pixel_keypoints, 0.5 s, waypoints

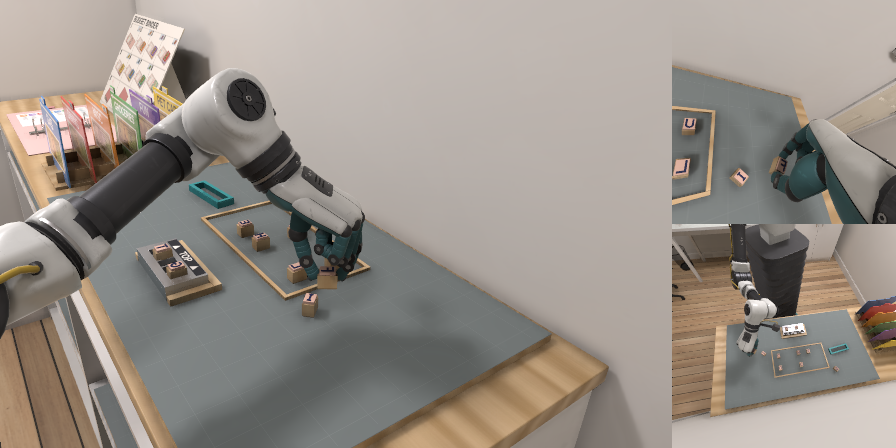R -9 56 649, -2 90 44, 100 3 -2, 9, tips 15 29 124, 16 63 125, 7 44 63, -10 41 57, -22 41 51. Base. Camera 440, 2 -89 -45

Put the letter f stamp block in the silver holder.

R425407558421542549436537561t502518494i503483494m500500500r500501499l500500500 B500500500
